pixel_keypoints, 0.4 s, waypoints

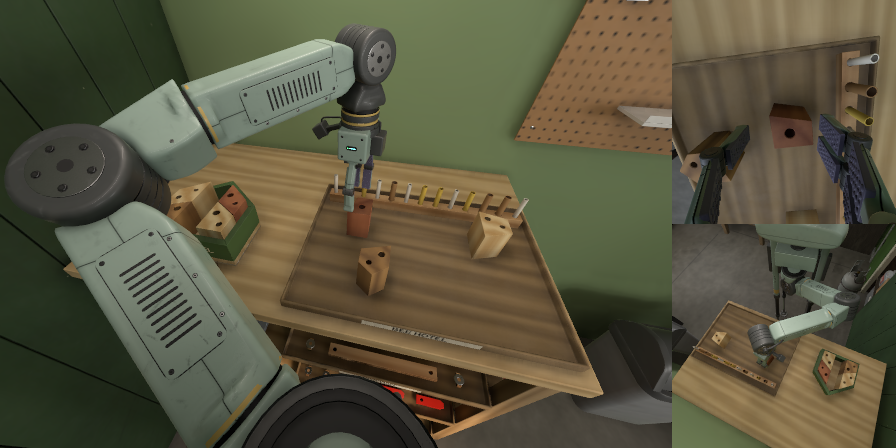R 41 -67 535, 0 72 70, 34 -65 67, 76. Base. Head 2 45. Camera 451, 0 -71 -70

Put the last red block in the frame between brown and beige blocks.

R531376521523475519530435519 B500500500
